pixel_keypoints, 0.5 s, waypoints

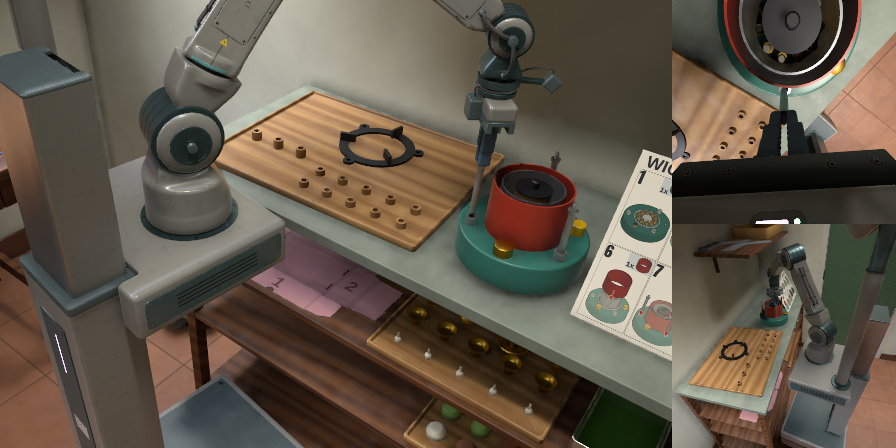R 257 -117 1160, -4 81 58, 6 59 -81, 7. Base. Camera 786, 4 -81 -59

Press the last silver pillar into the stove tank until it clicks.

R657312504643402501646410506 B500500500
